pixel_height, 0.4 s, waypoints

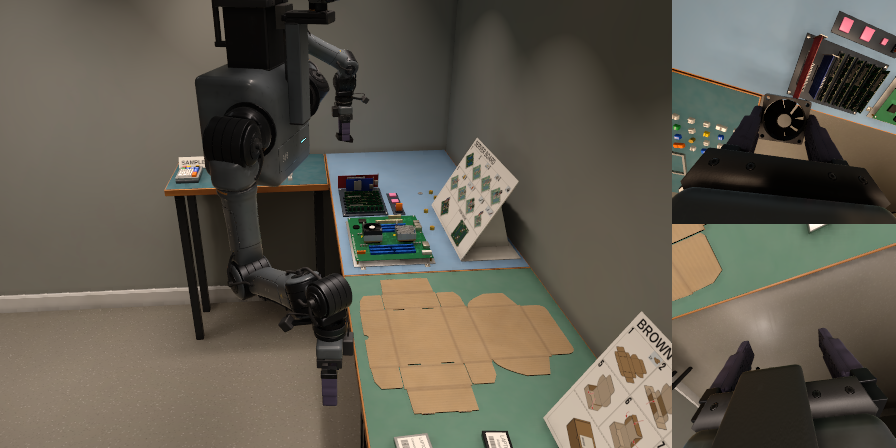R -20 799 886, 0 100 0, -4 0 -100, 94. L 23 671 2128, 0 100 0, 19 0 -98, 59. Base. Camera 897, -1 45 90, 100 1 0

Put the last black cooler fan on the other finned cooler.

R330380099 L358150206492552498495 B500500500
